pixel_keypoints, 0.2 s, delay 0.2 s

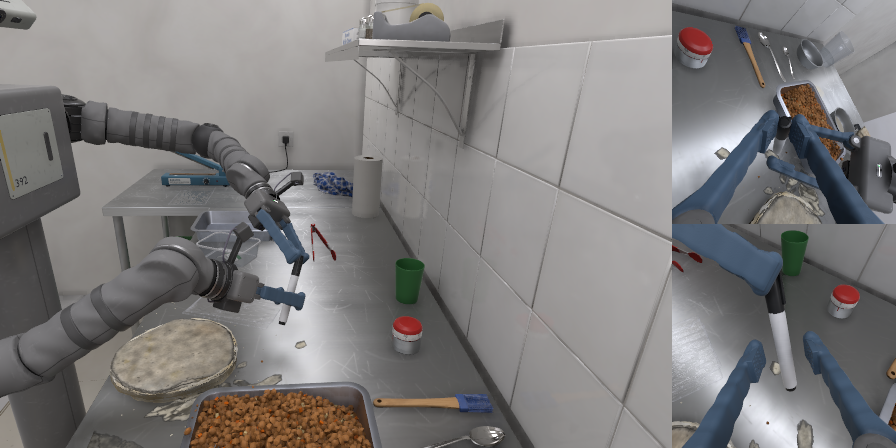R -97 144 824, 61 30 73, 76 6 -65, 45. L -79 65 849, 50 71 -50, -47 -27 -84, 14. Camera 565, 3 -94 -35

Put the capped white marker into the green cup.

R385585460422598471450609457 L438483504460542513466545499
